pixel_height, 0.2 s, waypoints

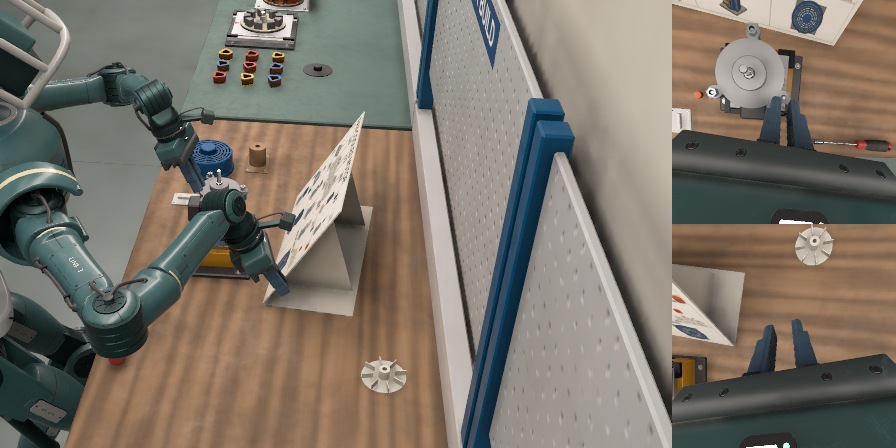R -44 1026 1260, 48 87 11, 22 0 -97, 20. L -236 1004 1552, 40 91 -6, -15 0 -99, 9. Base. Camera 1211, 3 57 82, 100 -6 0

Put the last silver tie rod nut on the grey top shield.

R280283184 L203186203500500500491 B500500500
